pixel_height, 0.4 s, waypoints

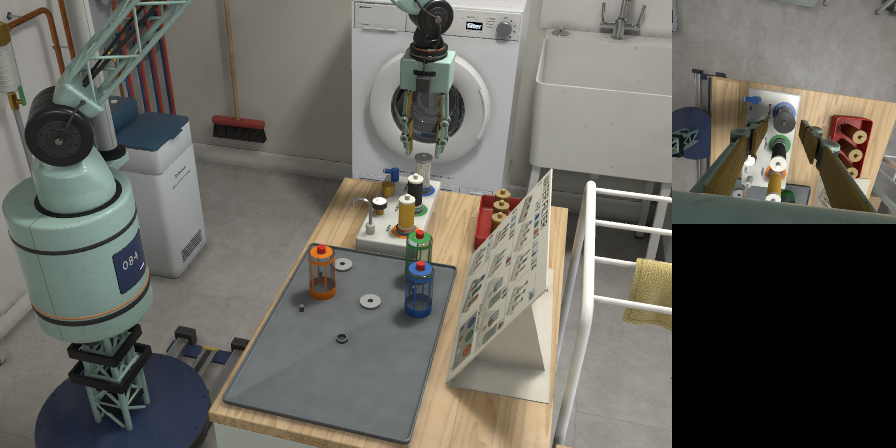R 209 864 1649, 1 100 0, 96 -1 -29, 62. Base. Camera 1035, -1 55 83, 100 2 0

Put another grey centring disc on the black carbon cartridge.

R410145201 B500499500
